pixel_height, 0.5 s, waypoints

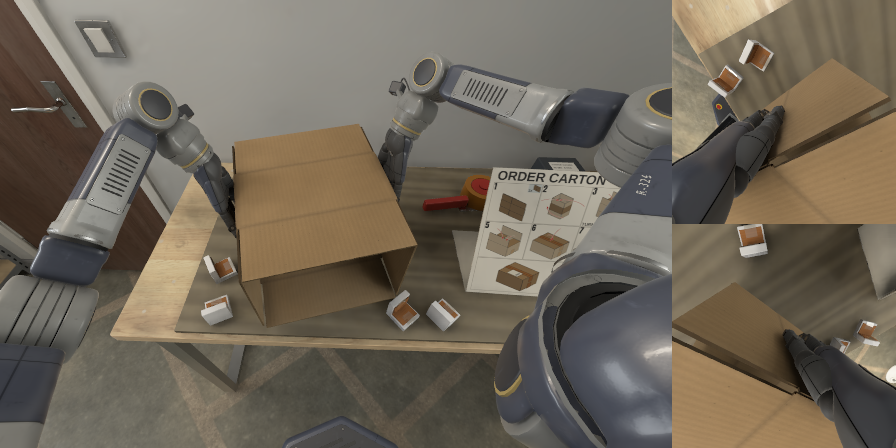R 35 420 462, -87 41 -28, 44 90 -5, 29, tips 56 104 74, 27 143 97, 4 153 102, -18 145 97, -40 123 85. L -137 419 422, 90 41 14, 37 -89 25, 30, tips 55 -104 74, 27 -144 96, 4 -154 101, -18 -145 97, -40 -123 85. Base. Head -20 50. Camera 679, 0 77 64, 100 0 0

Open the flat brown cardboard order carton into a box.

R350181261499500503485t501500500i500498502m499493508r500498502l500500500 L268194261501499497485i501502503m500505505r500503504l500501500 B508515474 E499500
